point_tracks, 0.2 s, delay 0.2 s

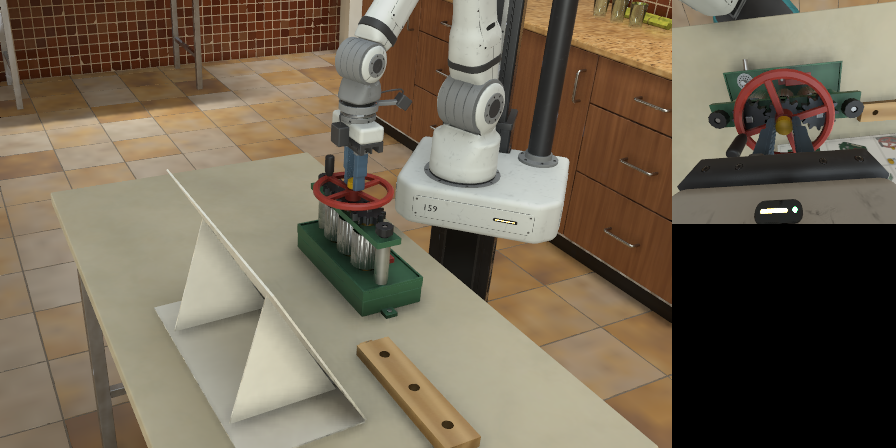R 34 -80 1389, -4 88 47, 45 43 -78, 23. Base. Camera 776, 4 -88 -47
0: (356.8, 117.5, 1.332)
1: (348.0, 174.8, 1.405)
2: (359.0, 184.0, 1.372)
base: (0.000, 0.000, 0.000)

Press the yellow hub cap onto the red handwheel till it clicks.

0: (356.8, 116.0, 1.331)
1: (346.1, 171.9, 1.410)
2: (361.2, 184.3, 1.365)
